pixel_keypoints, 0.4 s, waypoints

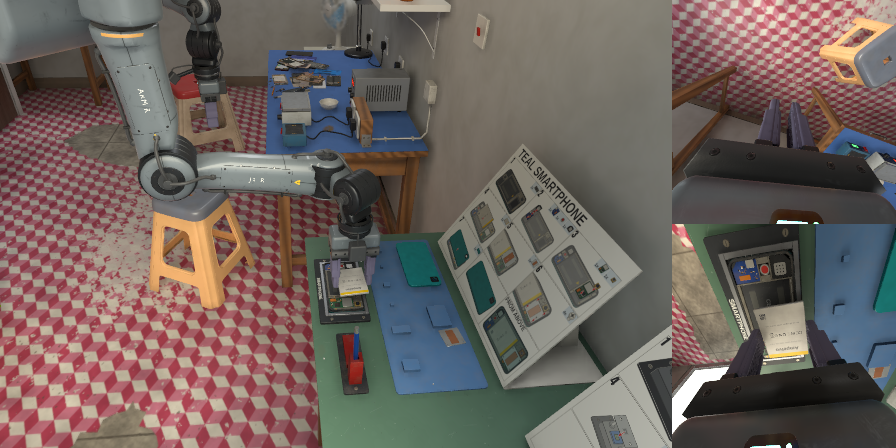R 33 112 1014, -3 83 56, 99 -6 14, 58. L -341 -284 1343, -3 82 57, -31 -55 77, 15. Base. Camera 721, 3 -82 -58

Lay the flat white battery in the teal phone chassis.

R508505525489575525523573521 L371281500376342500377349500 B500500500
